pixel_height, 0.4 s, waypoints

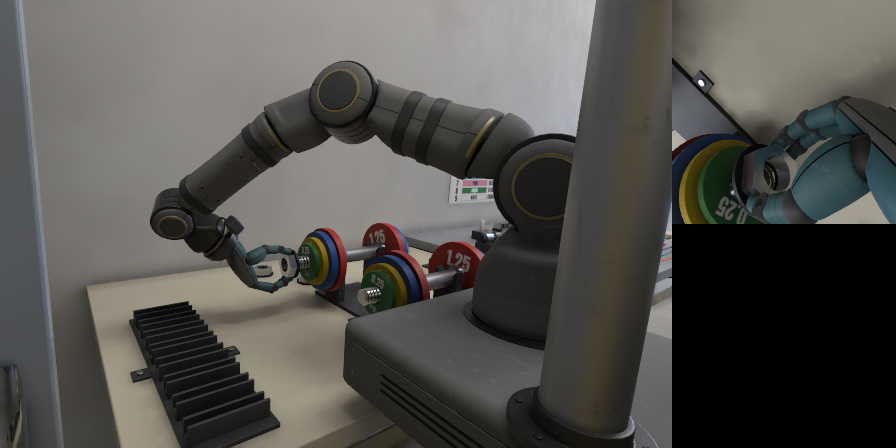R -85 207 696, 80 0 59, 0 100 0, 36, tips 13 14 105, 20 63 105, 6 63 105. Base. Camera 301, 1 18 98, 100 -4 0

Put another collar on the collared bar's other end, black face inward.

R287263094545499531485t501516497i499491498m500491498
